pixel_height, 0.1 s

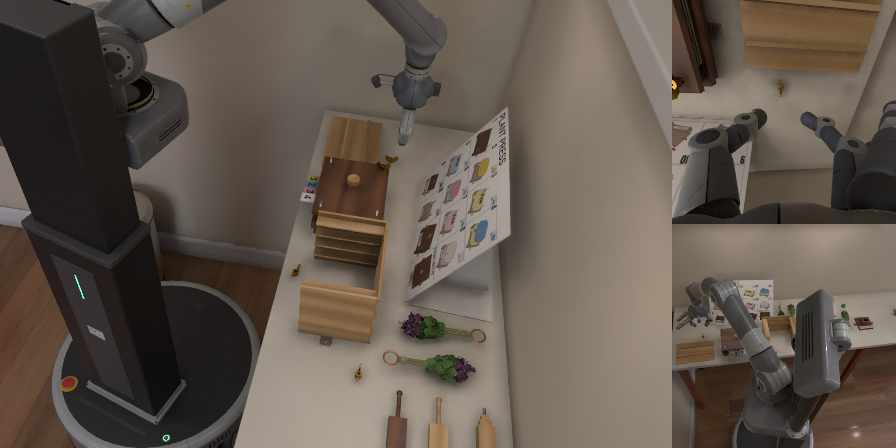R 254 891 1231, 1 100 9, 13 -9 99, 46, tips 0 -36 176, 30 125 157, 0 34 178, -30 125 157. Base. Camera 1006, 6 71 70, 100 -9 0

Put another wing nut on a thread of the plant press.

R402127113498491500501t500500500i500501500m500500499r500500500 B500500500
